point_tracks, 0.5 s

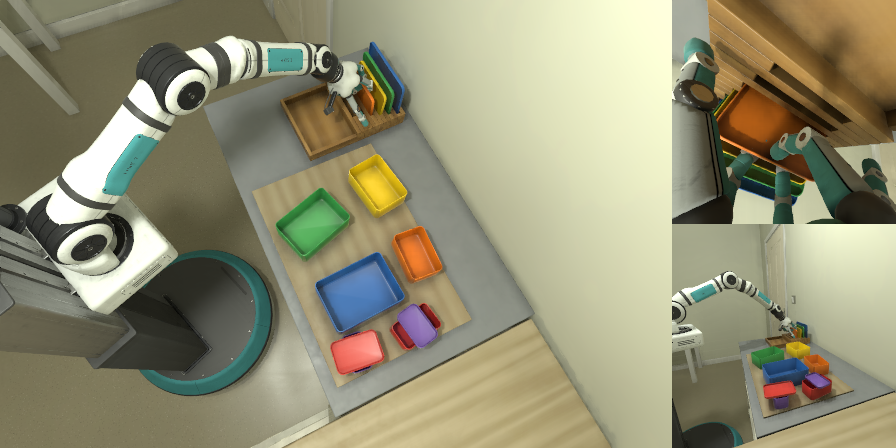R 70 -410 1237, 49 2 87, -19 -97 14, 150, tips 0 -111 135, -11 3 128, 66 91 133, -16 19 147, -24 -7 147. Base. Camera 1104, 2 -35 -94
0: (338.9, 75.7, 1.133)
1: (363.6, 114.9, 1.225)
2: (352.5, 63.7, 1.248)
3: (0.000, -0.111, 0.135)
4: (-0.011, 0.003, 0.128)
5: (0.066, 0.091, 0.133)
6: (-0.016, 0.019, 0.147)
7: (-0.024, -0.007, 0.147)
base: (0.000, 0.000, 0.000)

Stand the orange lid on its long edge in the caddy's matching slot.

0: (337.9, 77.3, 1.143)
1: (362.7, 113.8, 1.234)
2: (352.2, 67.8, 1.258)
4: (-0.015, 0.004, 0.125)
6: (-0.008, 0.013, 0.143)
7: (-0.015, -0.007, 0.143)
